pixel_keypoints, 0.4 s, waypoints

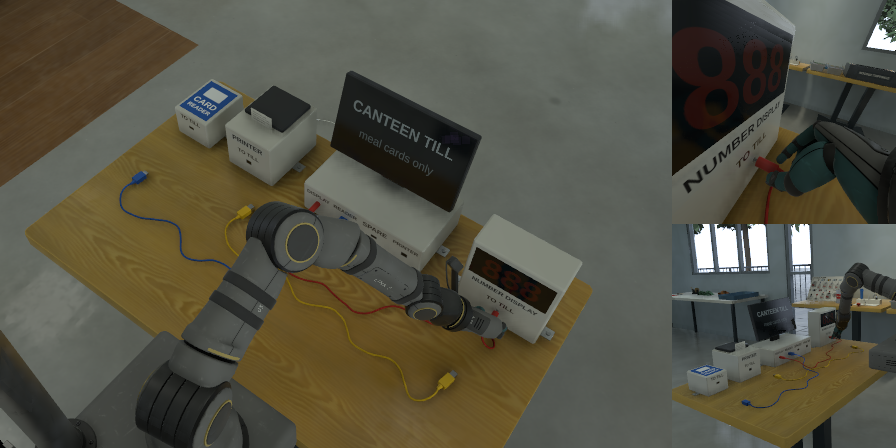R 295 188 1274, 30 13 95, 82 48 -32, 7, tips 12 25 105, 13 53 106, 5 37 61. Base. Camera 1913, 4 -60 -80

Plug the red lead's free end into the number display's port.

R644654499642645499657659498t500499500i500501500m500500501 B500500500
